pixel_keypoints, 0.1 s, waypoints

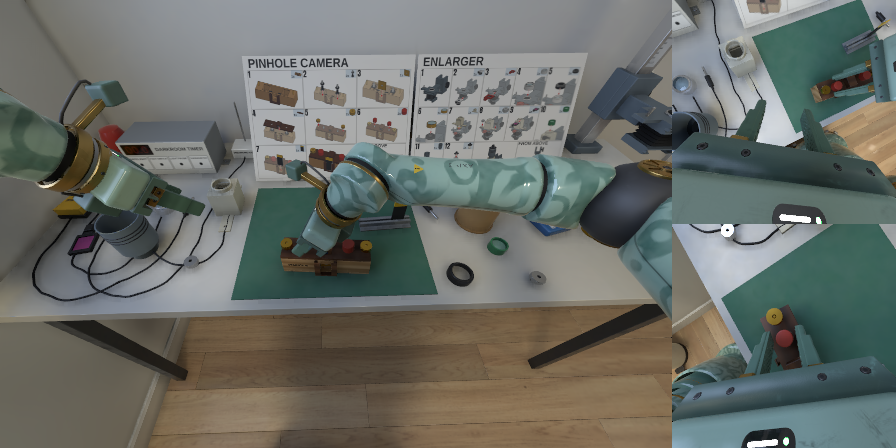R -63 34 499, -49 45 75, 29 -73 62, 32. L -236 -37 401, 30 21 93, 83 43 -36, 49. Base. Head 2 49. Camera 472, 0 -66 -76

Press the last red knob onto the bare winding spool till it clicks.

R496479501461541500471510501 L257415501363477499333449503 B500500499 E501500
